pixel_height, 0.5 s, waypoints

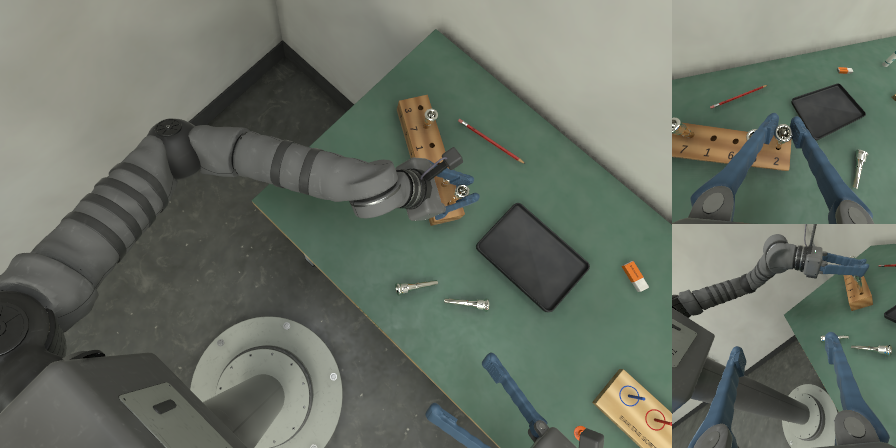R 198 754 -76, -63 33 70, 76 43 48, 124. L 249 850 267, 76 62 19, 23 0 -97, 18. Camera 983, 0 97 23, 100 0 0

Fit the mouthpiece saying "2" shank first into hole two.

R463386229 L463192118500500499482
